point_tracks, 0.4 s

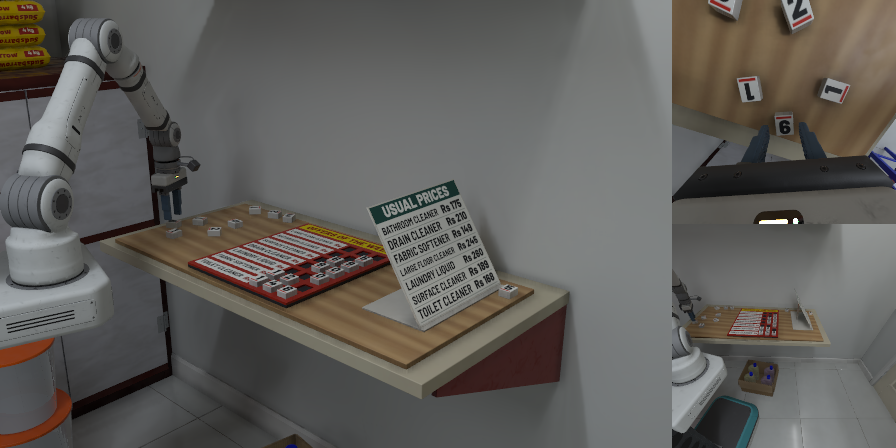R -458 -31 1999, 2 95 32, -33 31 -89, 42. Base. Camera 1501, -1 -95 -31
0: (167.7, 170.5, 1.961)
1: (177.6, 208.8, 2.027)
2: (165.8, 215.3, 1.972)
base: (0.000, 0.000, 0.000)

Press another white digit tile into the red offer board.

0: (168.8, 177.5, 1.966)
1: (176.4, 216.8, 2.021)
2: (169.2, 220.8, 1.987)
